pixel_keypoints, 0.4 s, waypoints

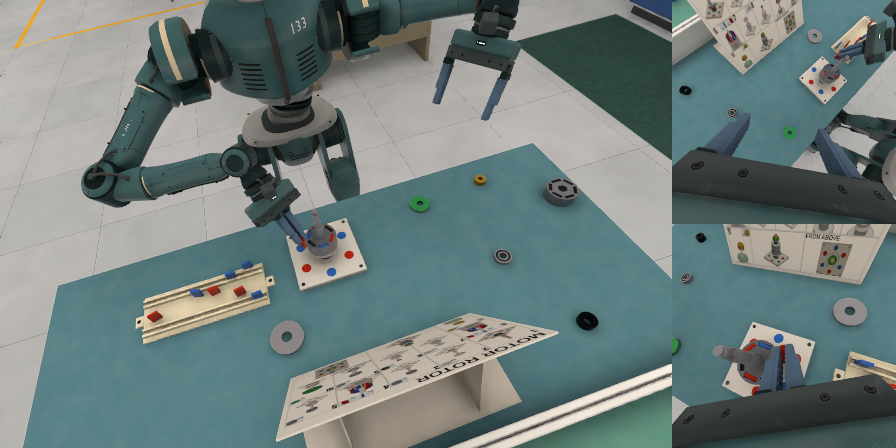R -83 29 805, 56 77 30, -66 63 -40, 6. L 241 -227 689, -23 85 47, -77 -45 46, 90. Base. Camera 1591, -11 -60 -79

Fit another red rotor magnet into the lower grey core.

R438449518473508515467516518 L650220500 B500500500
